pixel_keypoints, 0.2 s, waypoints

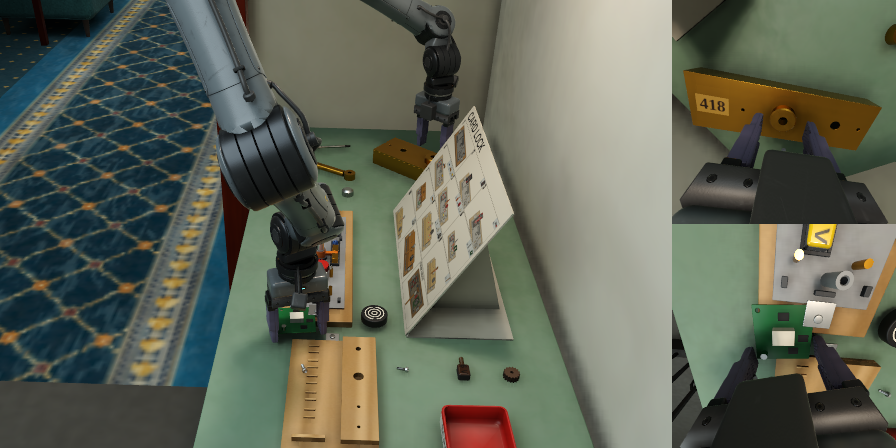R -67 183 1237, -2 84 55, 96 -13 23, 76. L 233 -193 1700, -2 84 54, -76 -37 54, 55. Base. Camera 849, 2 -84 -54

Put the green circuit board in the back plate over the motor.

R461572500435660501488648499 L600309500583372500608386500 B500500500
